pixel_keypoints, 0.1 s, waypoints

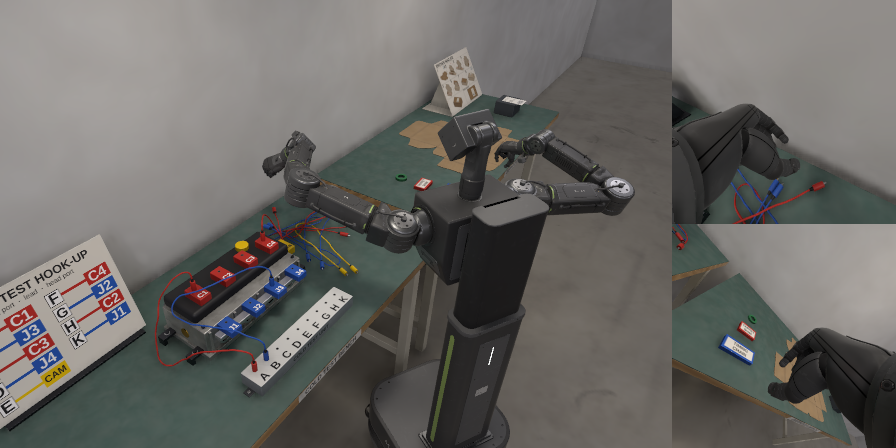R 623 -231 1893, -3 59 81, -65 -62 43, 15, tips 12 20 105, 13 59 105, 6 37 63, -8 34 55, -18 33 50. L -234 -196 1853, -14 38 92, 97 -13 20, 14, tips 12 -20 105, 13 -59 105, 5 -36 62, -8 -34 55, -18 -33 50. Base. Camera 1137, 1 -82 -58

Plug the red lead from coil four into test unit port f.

R673373500666410502661404499t500499500i500501500m500500500r500500500l500500500 L438410509441434508434434509t500500500i500500500m500500500l500500499 B500499500
